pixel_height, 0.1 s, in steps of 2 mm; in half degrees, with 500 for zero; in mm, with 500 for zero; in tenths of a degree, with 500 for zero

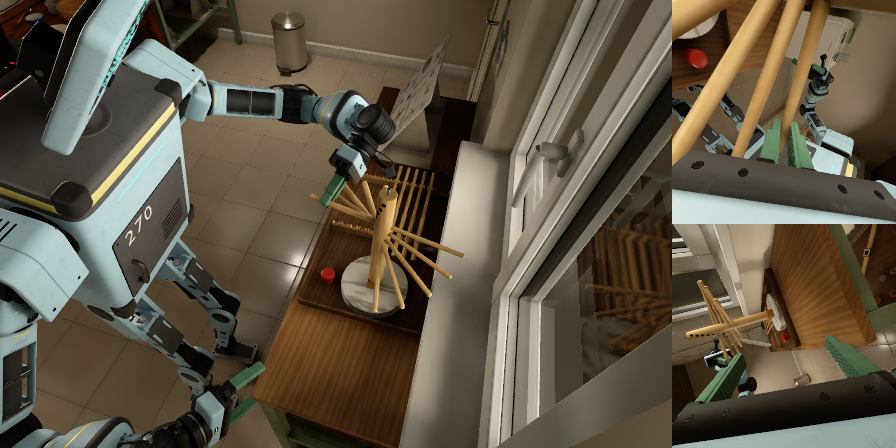R -171 857 267, 63 37 68, -25 93 -28, 110. L -26 706 631, -55 49 -68, -21 -87 -46, 12. Base. Camera 1815, -1 78 62, 100 1 0

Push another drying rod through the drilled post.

R252386479 L327200555500500500489 B500500500
